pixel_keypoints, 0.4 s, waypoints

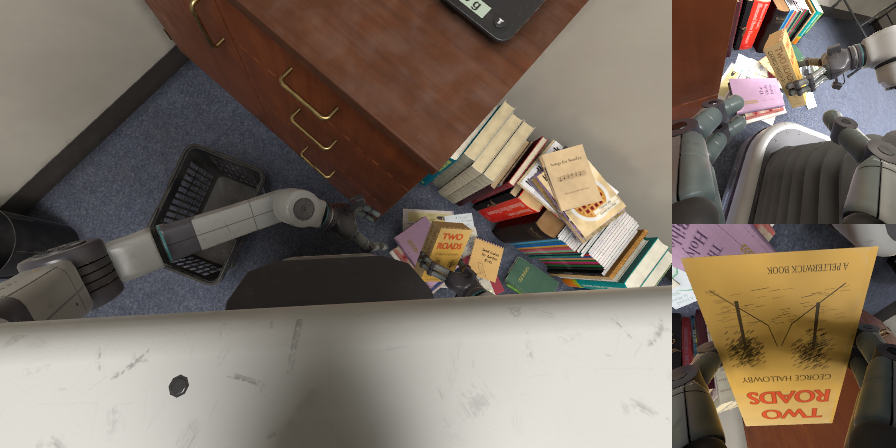R 315 106 887, -27 -49 83, -94 -5 -33, 105, tips 0 -61 146, 12 61 147, -12 61 147. L 104 17 739, 79 22 57, 20 79 -57, 78, tips 0 48 145, 12 -47 147, -12 -47 147. Camera 1215, 2 -13 -99

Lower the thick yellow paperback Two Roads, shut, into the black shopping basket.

R616605491608555477582549463t500531500i500472501m500472501 L524506519565546515553496518t500500500i500500500m500500500
